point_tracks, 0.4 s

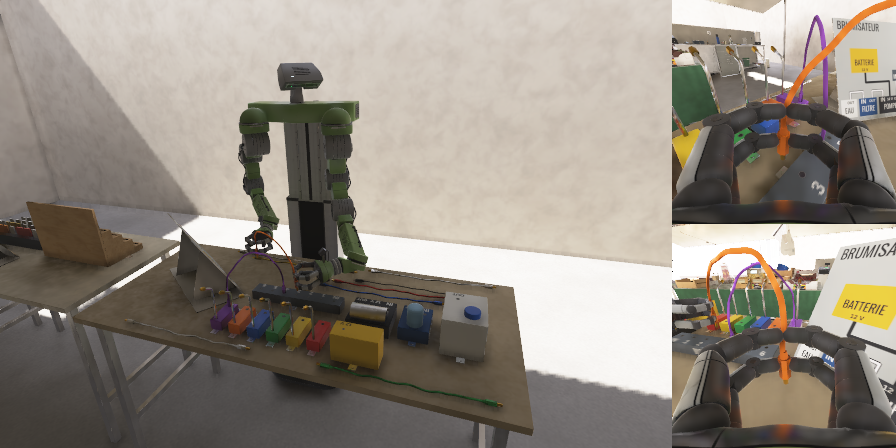R -332 100 1584, -8 42 -90, -100 -1 9, 0, tips 19 -8 129, 18 7 130, -18 12 129, -18 -12 129. L -154 199 1380, -93 24 -30, -37 -34 87, 0, tips 19 9 130, 18 -6 129, -18 -12 129, -18 12 129. Base. Camera 827, -3 -93 -38
0: (262.1, 234.1, 1.692)
1: (257.1, 247.2, 1.583)
2: (252.4, 247.1, 1.585)
3: (0.019, -0.008, 0.129)
4: (0.018, 0.007, 0.130)
5: (-0.018, 0.012, 0.129)
6: (-0.018, -0.012, 0.129)
10: (323.3, 269.3, 1.416)
11: (291.5, 277.0, 1.389)
12: (293.0, 279.6, 1.371)
13: (0.019, 0.009, 0.130)
14: (0.018, -0.006, 0.129)
15: (-0.018, -0.012, 0.129)
16: (-0.018, 0.012, 0.129)
base: (0.000, 0.000, 0.000)

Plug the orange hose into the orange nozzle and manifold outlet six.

0: (260.7, 239.7, 1.680)
1: (255.6, 253.3, 1.571)
2: (250.9, 253.3, 1.573)
3: (0.018, 0.007, 0.117)
4: (0.018, -0.021, 0.107)
5: (-0.018, -0.014, 0.111)
6: (-0.018, 0.015, 0.110)
10: (304.9, 272.3, 1.362)
11: (271.4, 280.4, 1.335)
12: (272.7, 283.2, 1.318)
13: (0.019, -0.009, 0.116)
14: (0.018, 0.020, 0.108)
15: (-0.018, 0.015, 0.109)
16: (-0.018, -0.014, 0.110)
